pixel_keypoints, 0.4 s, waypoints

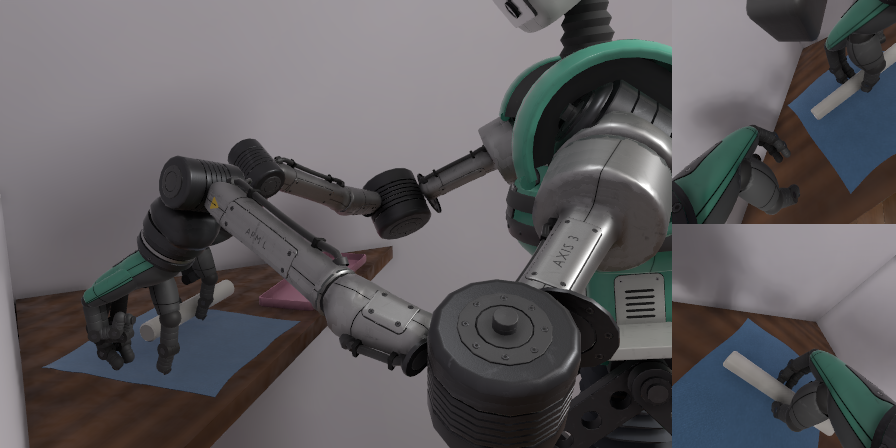R -201 117 924, 2 98 21, -94 -6 35, 18, tips 15 30 124, 24 63 125, 6 63 125, -10 43 56, -22 41 51. L -211 145 731, 3 98 21, 92 6 -39, 40, tips 15 -19 124, 24 -74 125, 6 -75 125, -10 -40 66, -21 -39 60. Base. Camera 1234, -2 -98 -21

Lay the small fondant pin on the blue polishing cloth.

R349537505362663508348661502t501515496i499492498m500493497r500499500l500500500 L297538500331702499283690502t500500500i500500500m501500500r500500500l500500500 B500500500
